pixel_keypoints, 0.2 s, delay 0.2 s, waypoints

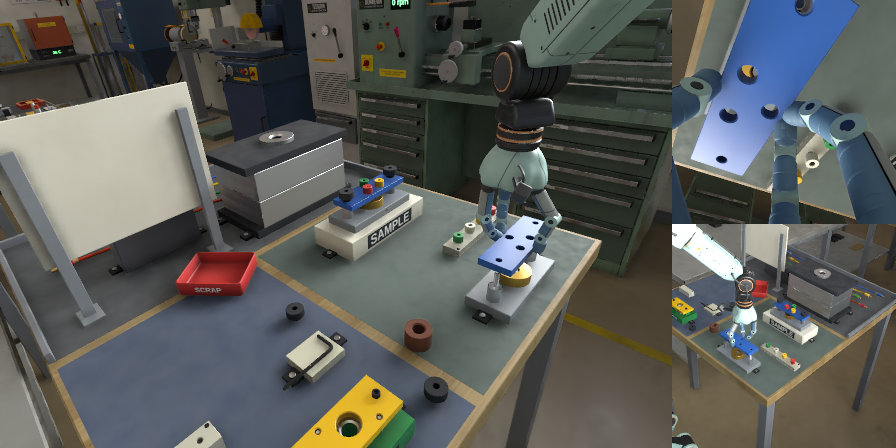R 271 15 641, 7 86 50, -71 -31 64, 30, tips 0 -56 146, 5 4 146, -4 4 146. Base. Camera 1303, -8 -86 -51

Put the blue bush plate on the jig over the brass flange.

R676410501683523495648505506t500538492i466480466m534479464 B500501500
